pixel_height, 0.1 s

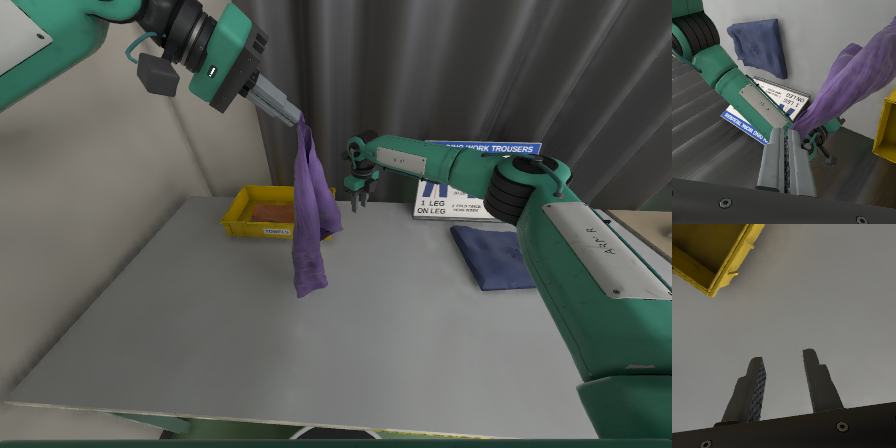R 79 467 604, 0 100 0, 72 0 69, 34. L -71 109 368, 69 68 25, -72 61 35, 2. Base. Head 0 42. Camera 629, 0 67 74, 100 0 0

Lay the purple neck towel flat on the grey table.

R358205162500500500500 L289114520500500500503 B500500500
